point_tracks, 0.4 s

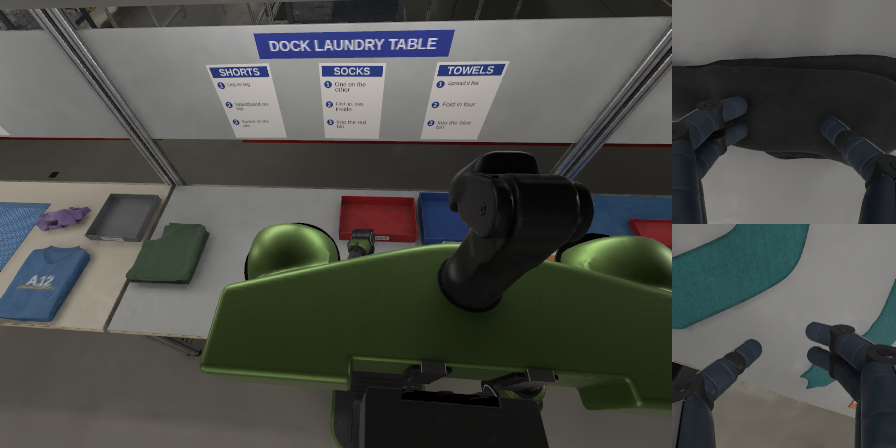R 342 276 1115, 26 40 88, 77 -63 6, 37, tips 0 -28 145, 12 26 146, -12 27 146. L 127 234 1294, 5 55 83, 17 82 -55, 61, tips 0 40 145, 12 -39 146, -12 -39 147. Base. Camera 1248, -5 -55 -83
0: (427.6, 290.8, 1.009)
1: (421.4, 302.2, 1.113)
2: (432.9, 292.3, 1.116)
3: (0.000, -0.028, 0.145)
4: (0.012, 0.026, 0.146)
5: (-0.012, 0.027, 0.146)
10: (365.4, 265.2, 1.194)
11: (366.5, 286.0, 1.272)
12: (362.3, 268.7, 1.317)
13: (0.000, 0.040, 0.145)
14: (0.012, -0.039, 0.146)
15: (-0.012, -0.039, 0.147)
base: (0.000, 0.000, 0.000)

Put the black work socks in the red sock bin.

0: (427.6, 290.7, 1.009)
1: (421.4, 302.2, 1.113)
2: (432.9, 292.2, 1.117)
3: (0.000, -0.027, 0.145)
5: (-0.012, 0.028, 0.147)
10: (365.4, 265.7, 1.198)
11: (366.5, 286.4, 1.276)
12: (362.4, 269.1, 1.320)
